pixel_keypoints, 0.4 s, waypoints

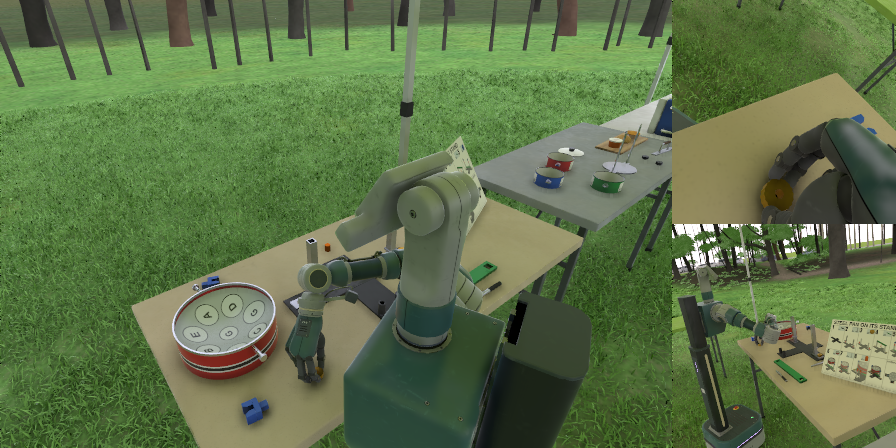R -45 350 967, 18 88 45, -40 48 -78, 22, tips 15 27 124, 24 63 126, 6 65 125, -10 40 61, -21 40 55. Base. Camera 822, -1 -85 -52

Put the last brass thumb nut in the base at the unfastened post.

R469646484482698479477711491t501516496i498491497m500493497r500501496l500501497 B500500500
